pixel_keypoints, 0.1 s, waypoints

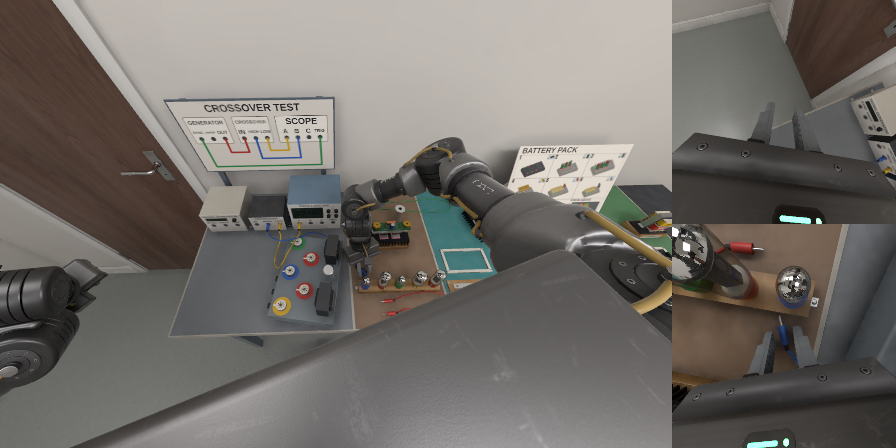R 99 166 796, 15 80 58, -91 34 -23, 26. L -539 138 477, -52 20 83, 52 -69 49, 26. Base. Camera 1620, 0 -57 -82

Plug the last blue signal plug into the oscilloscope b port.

R524533509529567505524571513 L219600499 B500500500
